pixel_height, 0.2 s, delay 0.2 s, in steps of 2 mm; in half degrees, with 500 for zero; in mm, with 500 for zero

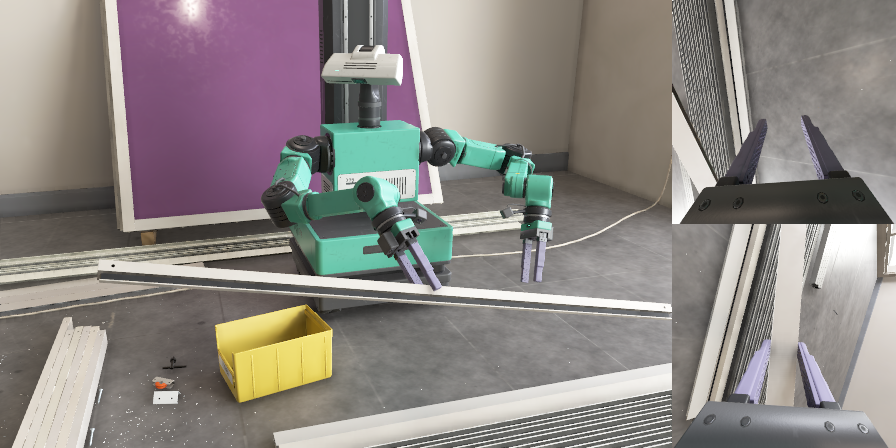R 172 496 1085, 45 69 -57, 35 -72 -60, 38. L 476 615 1405, -16 88 -45, -23 41 88, 50. Camera 791, -1 31 95, 100 2 0

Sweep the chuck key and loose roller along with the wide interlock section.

R450315109521503493492 L530276089500500500500
